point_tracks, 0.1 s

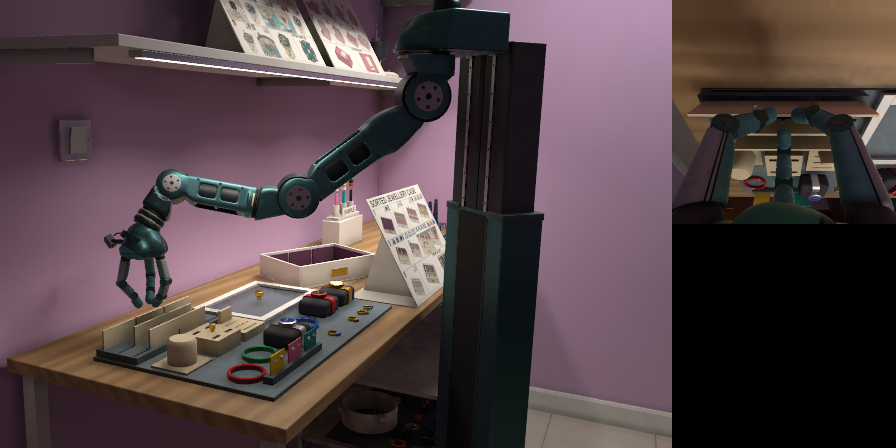R -395 159 1371, 3 99 15, 81 -11 58, 22, tips 0 -19 152, 17 10 152, -17 10 152. Base. Camera 489, 2 -98 -17
0: (142.6, 242.2, 1.354)
1: (137.1, 300.2, 1.359)
2: (156.4, 296.7, 1.383)
3: (0.000, -0.019, 0.152)
4: (0.017, 0.010, 0.152)
5: (-0.017, 0.010, 0.152)
base: (0.000, 0.000, 0.000)

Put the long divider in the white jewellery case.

0: (142.8, 244.3, 1.354)
1: (137.1, 302.2, 1.360)
2: (156.6, 298.7, 1.384)
4: (0.017, 0.009, 0.152)
5: (-0.017, 0.009, 0.152)
